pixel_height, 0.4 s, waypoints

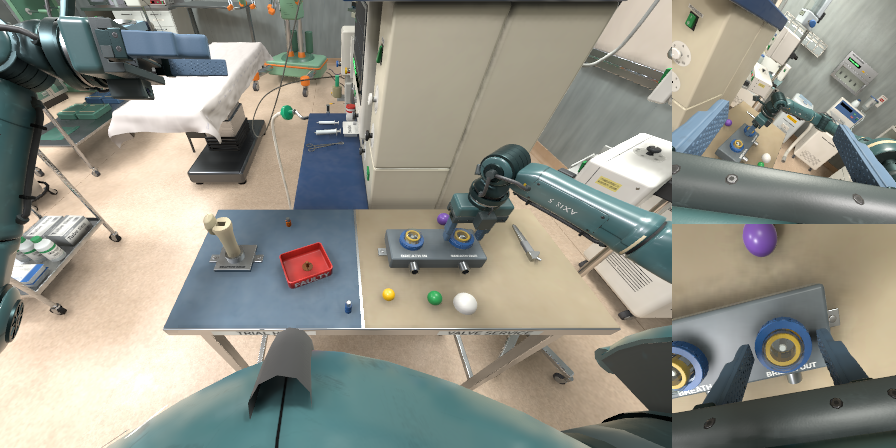R 307 466 414, 3 100 9, 100 -3 -1, 67. L -159 89 373, 98 7 21, 22 -39 -89, 110. Base. Head -9 46. Camera 537, 0 72 69, 100 0 0

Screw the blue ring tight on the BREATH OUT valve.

R461235066486439500500 L208058448 B500500500
